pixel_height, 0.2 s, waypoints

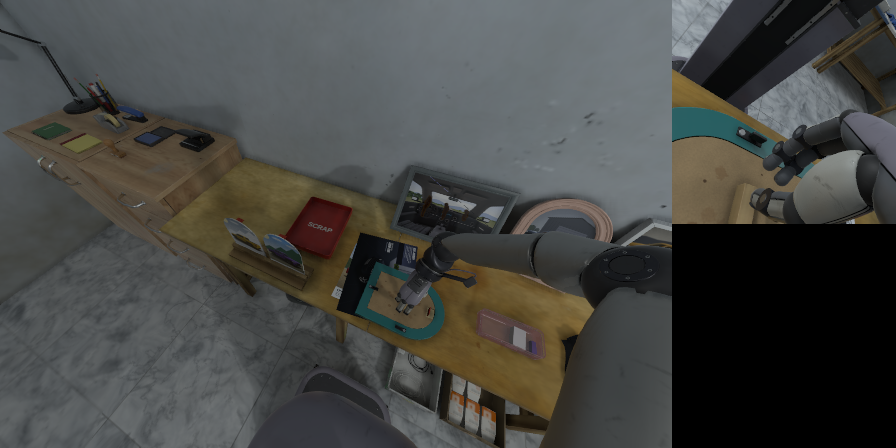R 193 612 205, 0 100 0, -74 0 -67, 14, tips 13 26 105, 20 53 106, 5 52 105, -8 34 53. Base. Head 25 51. Camera 672, 0 78 62, 100 0 0

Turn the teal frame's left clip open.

R411295062500541500499t500500500i500500500m501500501r500499502 B500500500
